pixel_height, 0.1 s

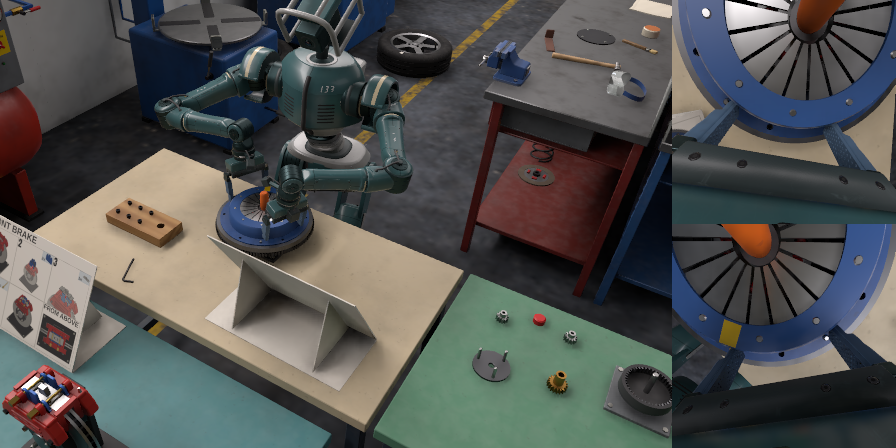R -215 1184 1586, 9 99 -14, -83 0 -55, 110. L -95 1183 1414, -11 98 18, 81 -1 59, 110. Base. Camera 1277, 3 63 77, 100 -5 0

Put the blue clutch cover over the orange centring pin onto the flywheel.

R246186104494500496499 L283226102505503506500 B500500500
